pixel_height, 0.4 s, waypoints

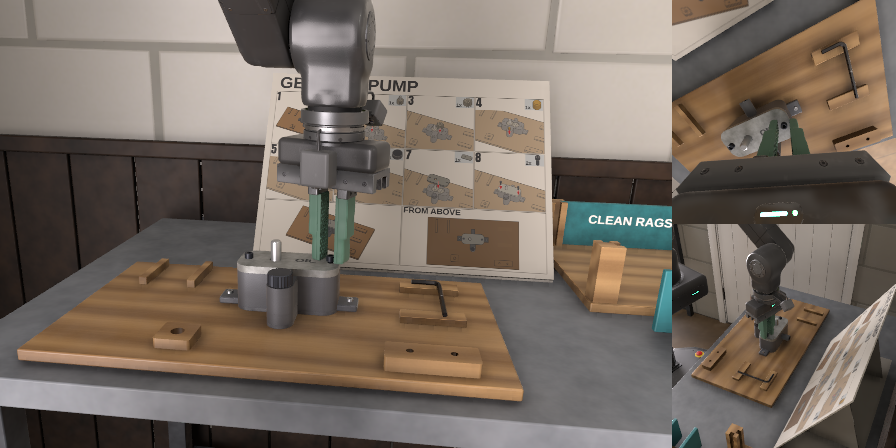R 0 190 579, 0 100 0, 90 0 -44, 16. Camera 272, 1 27 96, 100 -3 0

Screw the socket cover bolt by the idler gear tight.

R330249082500502500484
